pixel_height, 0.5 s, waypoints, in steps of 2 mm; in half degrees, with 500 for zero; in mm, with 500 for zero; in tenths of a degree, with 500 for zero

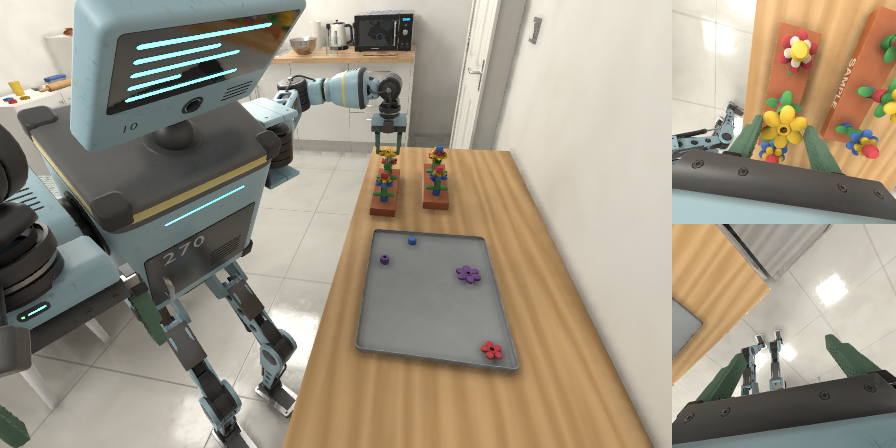R -239 284 171, 0 100 0, -64 0 -77, 110. L 157 475 1083, 1 100 -1, 98 -1 -20, 57. Base. Camera 1429, -3 58 81, 100 5 0

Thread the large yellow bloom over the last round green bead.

R091374573 L387158461500500500515
